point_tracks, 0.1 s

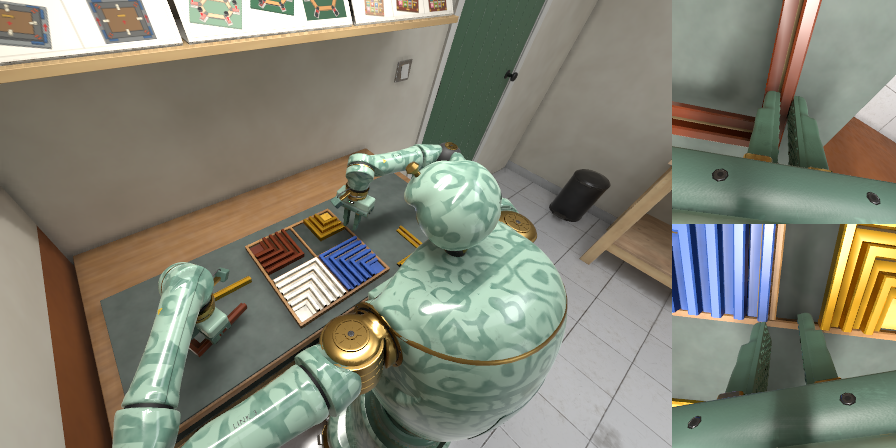R 48 0 972, -10 73 68, -84 -42 33, 24. L -285 257 691, -7 70 71, 84 42 -34, 9. Base. Camera 773, 7 -70 -71
0: (355.2, 193.6, 0.891)
1: (355.8, 225.9, 0.965)
2: (344.1, 220.2, 0.980)
10: (197.8, 308.5, 0.606)
11: (215.5, 338.2, 0.686)
12: (206.7, 331.4, 0.696)
base: (0.000, 0.000, 0.000)

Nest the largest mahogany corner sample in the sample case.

0: (368.4, 193.6, 0.897)
1: (368.8, 225.6, 0.971)
2: (355.9, 221.7, 0.980)
10: (220.5, 285.5, 0.643)
11: (234.4, 314.3, 0.726)
12: (227.3, 311.4, 0.730)
